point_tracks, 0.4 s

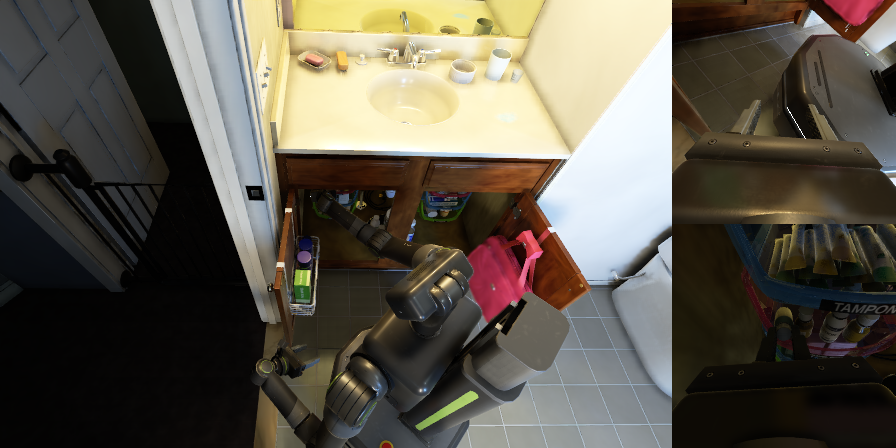R -69 -169 1677, -13 -40 91, 99 -10 10, 21. L -96 477 1323, 69 -2 72, 66 41 -62, 65. Camera 1664, 4 -59 -81
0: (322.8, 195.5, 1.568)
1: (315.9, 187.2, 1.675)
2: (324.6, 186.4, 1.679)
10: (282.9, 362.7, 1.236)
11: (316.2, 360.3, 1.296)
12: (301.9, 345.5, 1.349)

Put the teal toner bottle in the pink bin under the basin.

0: (322.9, 195.5, 1.568)
1: (314.4, 187.4, 1.674)
2: (326.2, 186.3, 1.680)
